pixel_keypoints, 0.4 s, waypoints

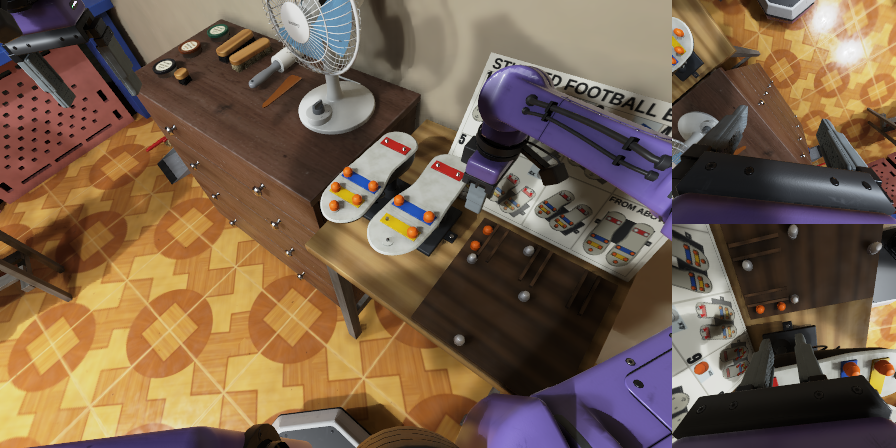R 259 -47 621, 12 55 82, -65 67 -36, 31. L -347 -196 503, 13 55 83, -99 15 5, 94. Base. Camera 681, -13 -55 -83

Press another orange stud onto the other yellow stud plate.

R669423643658470620646495624 L192165501226308500300288500 B500500500
